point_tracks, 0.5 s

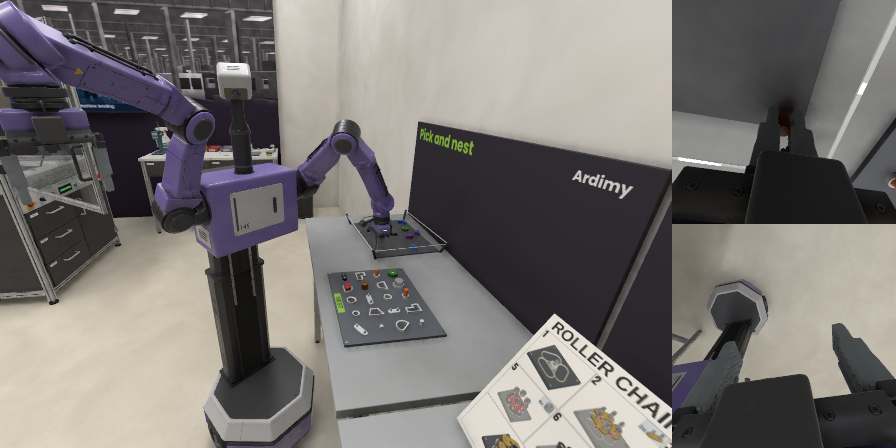R -436 -57 496, -1 92 39, -71 26 -65, 94. L 184 107 1303, -2 92 39, 23 38 -90, 13. Base. Camera 1515, 1 -92 -39
0: (41.8, 109.7, 0.449)
1: (109.9, 181.9, 0.533)
2: (19.8, 195.0, 0.458)
10: (379.9, 222.1, 1.256)
11: (379.2, 249.6, 1.288)
12: (376.5, 246.2, 1.318)
base: (0.000, 0.000, 0.000)

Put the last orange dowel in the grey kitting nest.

0: (41.7, 109.8, 0.449)
1: (109.8, 181.9, 0.533)
2: (19.7, 195.1, 0.458)
10: (380.7, 212.7, 1.213)
11: (379.4, 240.7, 1.251)
12: (377.8, 238.7, 1.269)
